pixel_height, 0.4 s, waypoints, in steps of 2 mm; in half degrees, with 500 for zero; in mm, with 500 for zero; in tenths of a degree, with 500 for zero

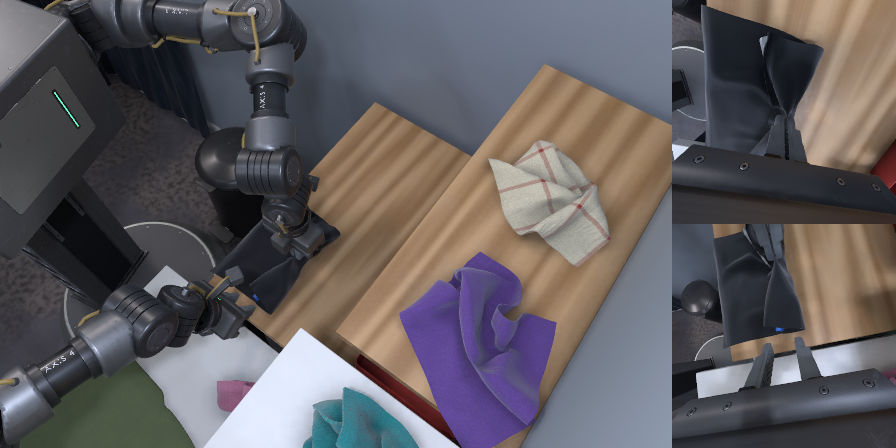R -205 977 349, 30 87 39, 80 0 -61, 30. L -103 988 463, 0 100 0, 79 0 -61, 2. Base. Camera 1842, -2 88 47, 100 3 0

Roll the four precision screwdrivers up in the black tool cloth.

R240303433 L302251435499500500501 B500500501
